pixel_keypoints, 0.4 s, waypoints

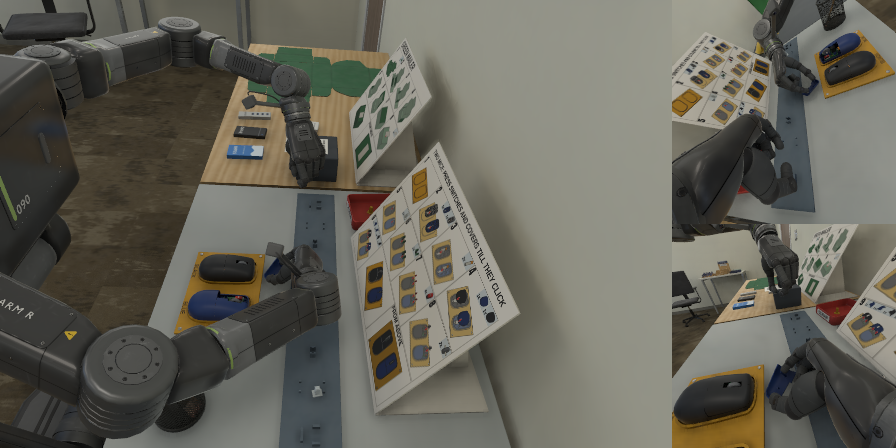R -120 95 908, -66 27 71, 43 -63 64, 20, tips 16 23 124, 16 72 125, 6 44 69, -10 41 61, -21 40 56. L -88 -100 1030, -8 76 65, -39 -62 68, 11, tips 17 -28 107, 17 -65 108, 6 -44 74, -10 -40 66, -21 -40 59. Base. Camera 1493, 7 -76 -65

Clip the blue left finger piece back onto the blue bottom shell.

R477548500435579498448555502t500499500i500501500m500500500r500500500l500500500 L463368500460431498464440502t500500500i500500500m500500500r500500500l499500499 B500500500
